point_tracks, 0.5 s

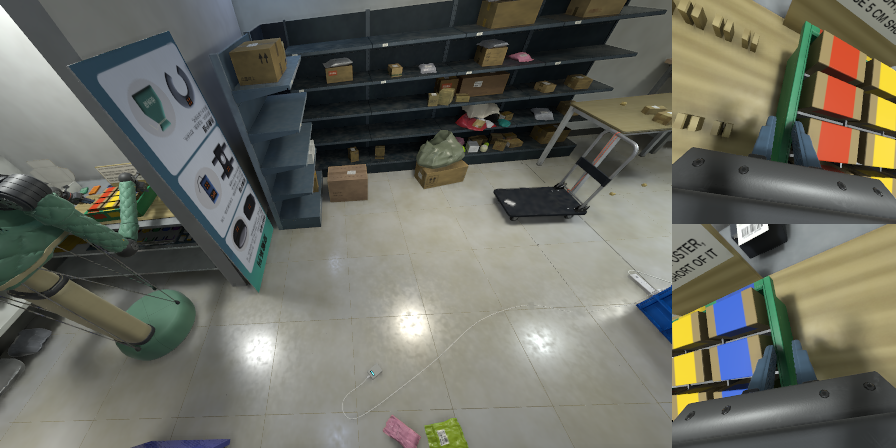R -1475 -259 1828, -18 25 95, 98 4 17, 23. L -1849 -167 1789, 24 19 95, 94 -29 -18, 23. Base. Camera 1937, -9 -68 -72
0: (133.9, 183.1, 1.714)
1: (140.5, 189.2, 1.825)
2: (146.8, 189.6, 1.832)
10: (69.1, 196.1, 1.675)
11: (92.1, 199.9, 1.785)
12: (87.7, 201.7, 1.793)
base: (0.000, 0.000, 0.000)

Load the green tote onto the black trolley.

0: (133.0, 183.2, 1.715)
1: (139.6, 189.4, 1.825)
2: (146.0, 189.8, 1.833)
10: (70.4, 196.0, 1.675)
11: (93.2, 199.8, 1.786)
12: (88.9, 201.6, 1.793)
